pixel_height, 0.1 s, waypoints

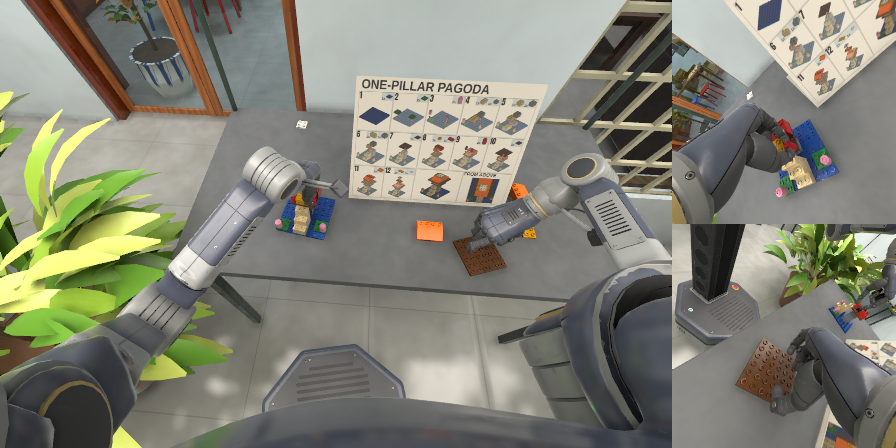R 355 608 295, 0 100 0, -97 0 -25, 36, tips 15 11 112, 15 82 113, 6 44 75, -10 40 66, -21 39 59. L -58 547 396, 0 100 0, -23 0 -97, 3, tips 15 -34 124, 16 -59 125, 6 -46 63, -10 -43 56, -22 -42 51. Base. Camera 643, 0 86 51, 100 0 0

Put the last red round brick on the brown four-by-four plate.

R485246035500500499501t500500500i500500500m500500500r500499499l500500500 L310198095500500500497t502486495i503514495m500500500r500500500l501501500 B500500500
